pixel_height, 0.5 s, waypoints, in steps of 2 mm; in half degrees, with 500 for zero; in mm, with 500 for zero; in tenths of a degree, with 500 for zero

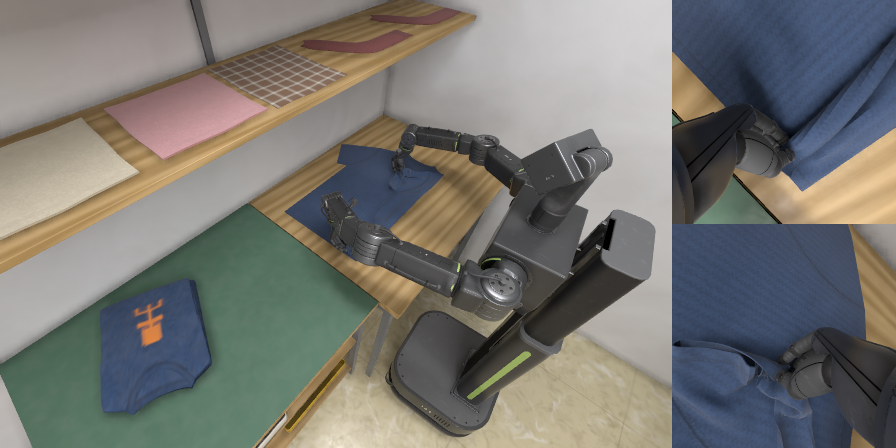R 320 956 1157, 28 88 -37, -53 47 71, 0, tips 13 44 100, 20 51 105, 3 47 104, -10 44 102, -23 46 92. L 76 958 731, 59 62 -52, 47 -79 -40, 0, tips 14 -39 102, 17 -51 105, 3 -49 105, -11 -44 103, -23 -45 92. Base. Camera 1766, 2 75 66, 100 -2 0

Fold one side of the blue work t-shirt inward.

R399172405501499501504t500484505i498501500m501505501r500507500l500507500 L349244405503500503503t499511503i501499500m500497500r500493499l500491500
